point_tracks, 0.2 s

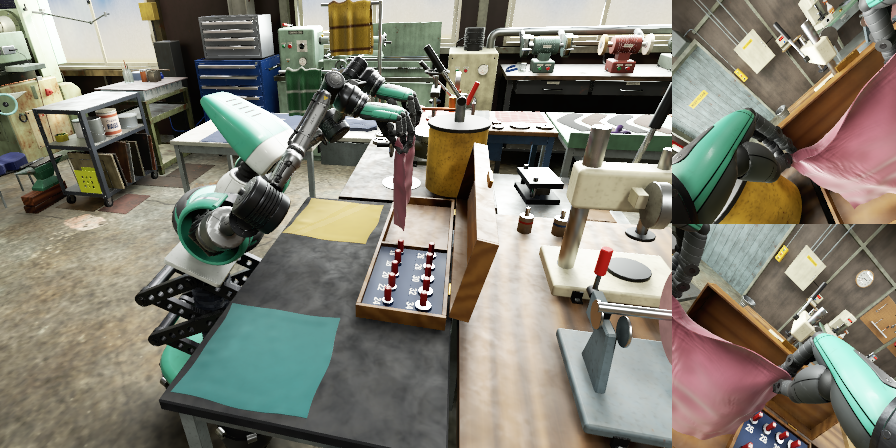R 162 -188 1038, 39 85 35, 91 -30 -30, 0, tips 14 40 126, 24 49 125, 7 53 127, -10 43 56, -22 42 51. L 210 -276 1197, 39 85 35, -85 18 50, 0, tips 14 -46 122, 24 -53 126, 5 -51 125, -10 -43 56, -22 -42 51. Base. Camera 606, -3 -88 -47
0: (383.9, 99.6, 0.996)
1: (397.2, 147.6, 1.041)
2: (405.0, 144.8, 1.035)
3: (0.014, 0.040, 0.126)
4: (0.024, 0.049, 0.125)
5: (0.007, 0.053, 0.127)
6: (-0.010, 0.043, 0.056)
7: (-0.022, 0.042, 0.051)
10: (395.1, 84.4, 1.155)
11: (406.1, 126.5, 1.202)
12: (412.7, 124.4, 1.192)
13: (0.014, -0.046, 0.122)
14: (0.024, -0.053, 0.126)
15: (0.005, -0.051, 0.125)
16: (-0.010, -0.043, 0.056)
17: (-0.022, -0.042, 0.051)
base: (0.000, 0.000, 0.000)

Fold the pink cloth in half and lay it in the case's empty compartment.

0: (382.9, 104.3, 1.005)
1: (395.5, 151.9, 1.050)
2: (403.3, 149.2, 1.044)
3: (0.017, 0.063, 0.117)
4: (0.021, 0.039, 0.121)
5: (0.005, 0.041, 0.121)
7: (-0.021, 0.041, 0.051)
10: (395.0, 86.8, 1.164)
11: (405.4, 128.6, 1.212)
12: (412.0, 126.6, 1.202)
13: (0.016, -0.057, 0.117)
14: (0.021, -0.042, 0.122)
15: (0.005, -0.044, 0.121)
17: (-0.021, -0.042, 0.051)
